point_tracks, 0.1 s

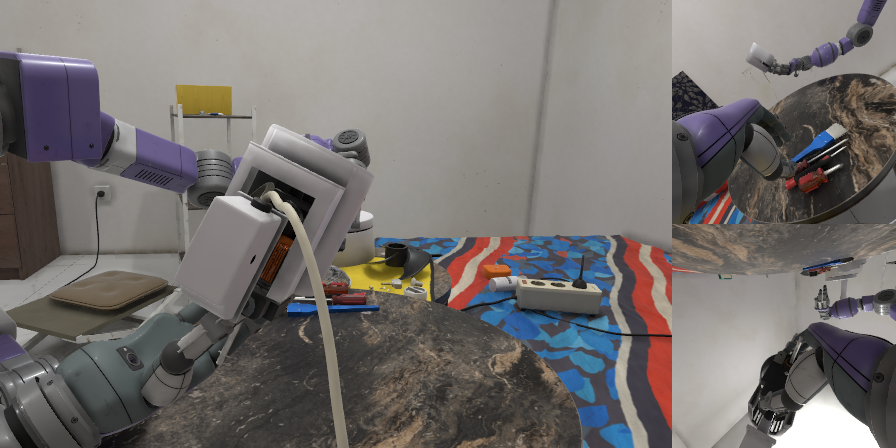R -62 53 364, 73 -67 -13, 22 4 98, 75, tips 24 4 124, 21 95 126, 4 94 125, -13 92 122. L 1 34 855, -7 99 -11, 2 11 99, 31, tips 15 -24 124, 24 -70 126, 6 -70 126, -10 -40 66. Camera 375, 2 -97 -23
0: (143.8, 393.3, 0.380)
1: (224.5, 300.5, 0.317)
2: (274.1, 287.9, 0.410)
3: (0.024, 0.004, 0.124)
4: (0.021, 0.095, 0.126)
5: (0.004, 0.094, 0.125)
6: (-0.013, 0.092, 0.122)
10: (340.2, 175.2, 0.868)
11: (336.1, 243.1, 0.880)
12: (335.4, 241.1, 0.829)
13: (0.015, -0.024, 0.124)
14: (0.024, -0.070, 0.126)
15: (0.006, -0.070, 0.126)
16: (-0.010, -0.040, 0.066)

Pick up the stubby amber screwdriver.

0: (144.5, 391.1, 0.380)
1: (229.7, 296.2, 0.324)
2: (271.5, 286.1, 0.403)
3: (0.019, 0.064, 0.105)
4: (0.020, 0.057, 0.122)
5: (0.004, 0.075, 0.122)
6: (-0.013, 0.083, 0.122)
10: (342.6, 190.9, 0.880)
11: (337.1, 257.3, 0.895)
12: (336.9, 256.8, 0.844)
14: (0.024, -0.069, 0.125)
15: (0.006, -0.070, 0.125)
